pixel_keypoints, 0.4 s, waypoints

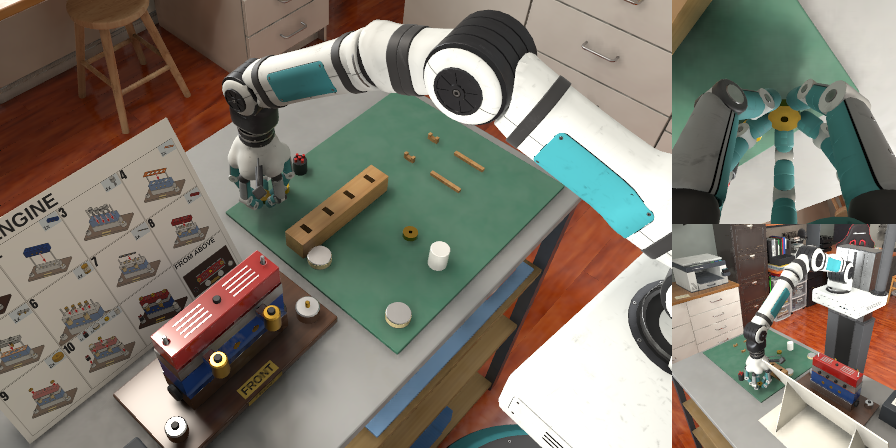R -132 -53 1209, -1 62 78, -66 -59 46, 22, tips 0 -18 146, 17 -6 146, 11 15 146, -11 16 146, -17 -5 146. Base. Camera 951, 1 -63 -78

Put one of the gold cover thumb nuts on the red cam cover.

R412319402424407413413396406t500514493i481507488m489485489r512484489l518505489
